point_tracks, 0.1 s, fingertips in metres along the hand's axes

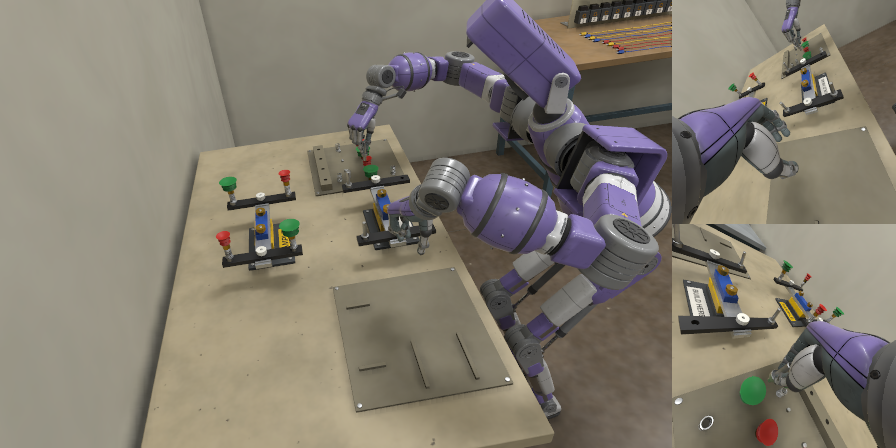R 87 -237 1479, 5 82 57, -67 45 -59, 0, tips 15 37 125, 16 56 126, 7 45 64, -10 42 58. L 157 35 974, 9 80 60, 50 48 -72, 42, tips 15 -18 124, 24 -75 126, 6 -75 125, -10 -40 66. Base. Camera 825, -9 -79 -60
0: (362.2, 110.5, 1.410)
1: (364.8, 146.0, 1.485)
2: (360.7, 148.3, 1.473)
3 thumb: (0.015, 0.037, 0.125)
4 index: (0.016, 0.056, 0.126)
5 middle: (0.007, 0.045, 0.064)
6 ring: (-0.010, 0.042, 0.058)
10: (411.5, 191.5, 0.903)
11: (420.6, 248.0, 0.952)
12: (402.2, 232.7, 0.997)
13 thumb: (0.015, -0.018, 0.124)
14 index: (0.024, -0.075, 0.126)
15 middle: (0.006, -0.075, 0.125)
16 ring: (-0.010, -0.040, 0.066)
base: (0.000, 0.000, 0.000)

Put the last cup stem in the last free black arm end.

0: (374.2, 113.1, 1.374)
1: (376.3, 149.5, 1.448)
2: (372.8, 152.0, 1.435)
3 thumb: (0.016, 0.045, 0.122)
4 index: (0.017, 0.048, 0.123)
6 ring: (-0.010, 0.041, 0.058)
10: (411.6, 191.5, 0.903)
11: (420.6, 247.9, 0.952)
12: (402.3, 232.7, 0.997)
13 thumb: (0.015, -0.019, 0.124)
